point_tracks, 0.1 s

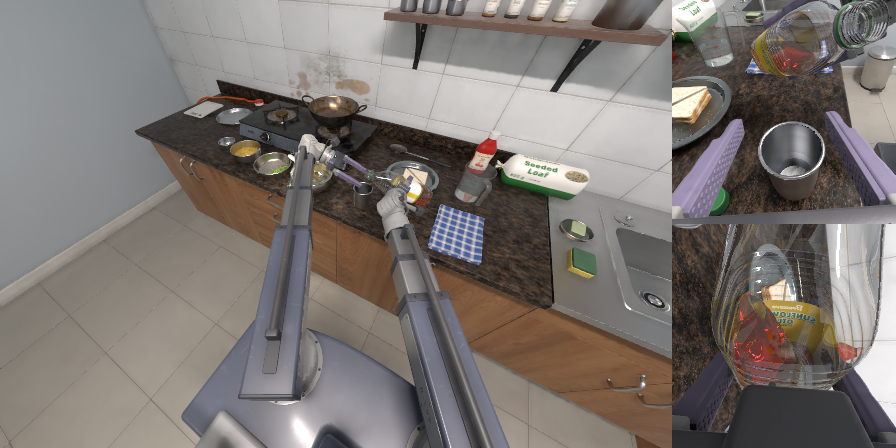R 253 -136 838, 41 -36 84, 43 -73 -53, 74. L 100 -182 875, 86 49 11, -33 72 -61, 80. Camera 1564, 0 -64 -77
0: (396.9, 195.0, 0.738)
1: (395.3, 196.7, 0.863)
2: (410.3, 176.1, 0.813)
10: (334.0, 160.3, 0.862)
11: (357.1, 184.2, 0.845)
12: (363.8, 168.9, 0.906)

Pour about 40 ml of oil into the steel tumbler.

0: (396.8, 192.9, 0.746)
1: (400.5, 197.0, 0.865)
2: (412.9, 176.0, 0.818)
10: (334.1, 160.2, 0.862)
11: (357.2, 184.2, 0.845)
12: (363.9, 168.9, 0.906)
